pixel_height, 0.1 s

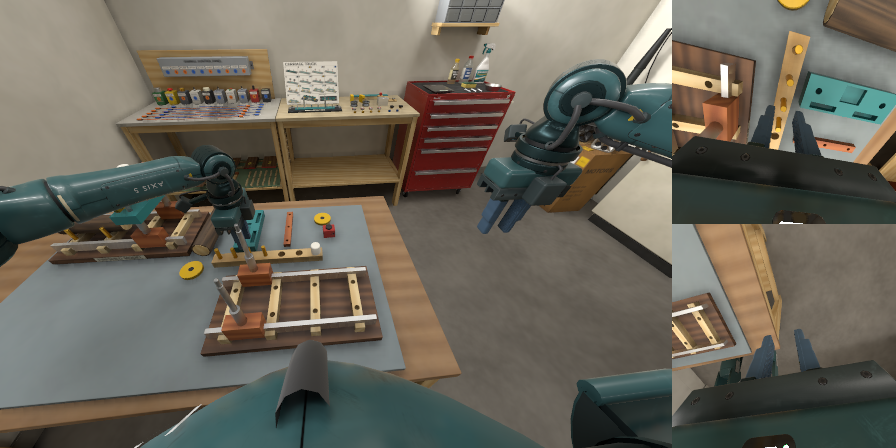R 286 273 295, 0 100 0, 100 0 8, 30. L -233 413 392, 0 100 0, -8 0 100, 26. Base. Camera 510, 0 67 74, 100 0 0

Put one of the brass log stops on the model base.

R495224237 L244239095500500500500 B500500500
